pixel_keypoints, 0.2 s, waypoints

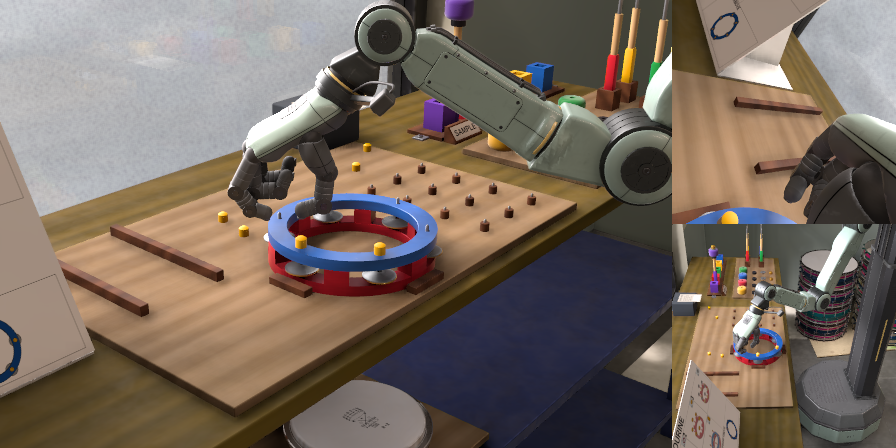R -66 -6 1166, -1 92 40, -100 2 -6, 14, tips 23 33 128, 23 79 131, 8 53 89, -14 48 79. Camera 1320, 1 -92 -40

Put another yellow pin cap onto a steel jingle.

R432349527445481527422483524t500500500i500500500m500500500r500500500
